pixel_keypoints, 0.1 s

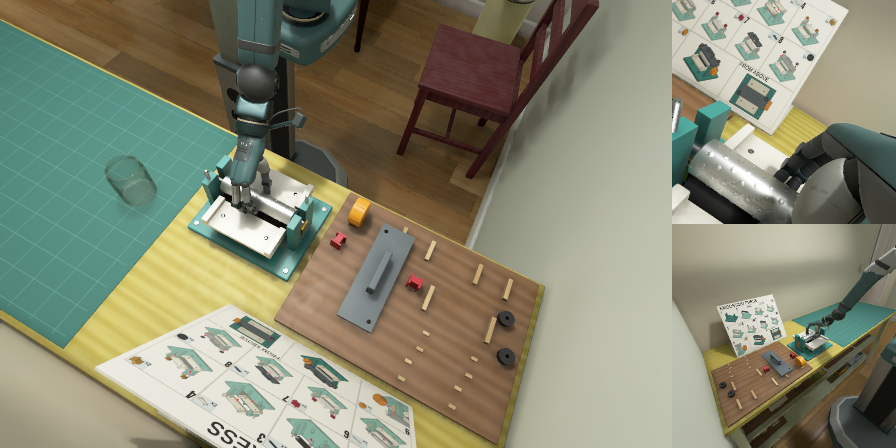R -164 -53 798, 9 62 78, -45 72 -53, 41, tips 15 18 124, 21 73 126, 4 74 125. Base. Camera 790, 9 -45 -89

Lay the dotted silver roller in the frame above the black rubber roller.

R407397500431446502413478498t500498500i500504500m500504500 B500500500
